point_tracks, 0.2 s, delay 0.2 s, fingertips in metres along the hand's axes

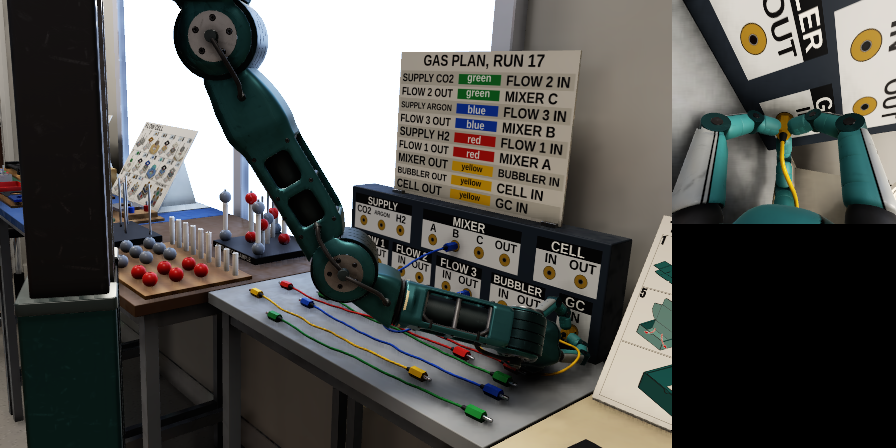R 397 186 1103, 77 -2 64, 55 -51 -67, 10, tips 0 -13 136, 12 7 136, -11 7 136. Base. Camera 456, 3 -97 -22
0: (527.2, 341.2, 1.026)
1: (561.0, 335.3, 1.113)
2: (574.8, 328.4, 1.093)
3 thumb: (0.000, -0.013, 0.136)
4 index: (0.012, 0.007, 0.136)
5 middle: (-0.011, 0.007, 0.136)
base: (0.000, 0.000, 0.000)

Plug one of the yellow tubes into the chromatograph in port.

0: (527.2, 340.9, 1.026)
1: (557.4, 337.1, 1.119)
2: (578.4, 326.5, 1.088)
3 thumb: (0.000, -0.023, 0.137)
4 index: (0.020, 0.011, 0.136)
5 middle: (-0.020, 0.012, 0.136)
base: (0.000, 0.000, 0.001)
